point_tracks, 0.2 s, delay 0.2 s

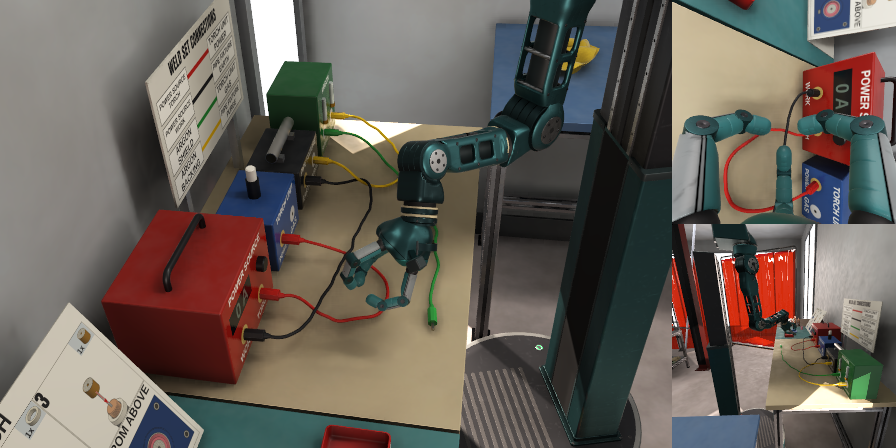R 35 113 1186, -66 71 23, -68 -70 21, 34, tips 0 -25 137, 22 13 137, -22 13 136. Base. Camera 943, -5 -78 -62
0: (405.6, 240.0, 1.159)
1: (367.2, 302.9, 1.180)
2: (344.8, 279.3, 1.191)
3: (0.000, -0.025, 0.137)
4: (0.022, 0.013, 0.137)
5: (-0.022, 0.013, 0.136)
base: (0.000, 0.000, 0.000)

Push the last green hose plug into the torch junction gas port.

0: (436.5, 227.1, 1.210)
1: (420.0, 296.8, 1.224)
2: (391.4, 283.6, 1.220)
4: (0.022, 0.012, 0.137)
5: (-0.022, 0.013, 0.137)
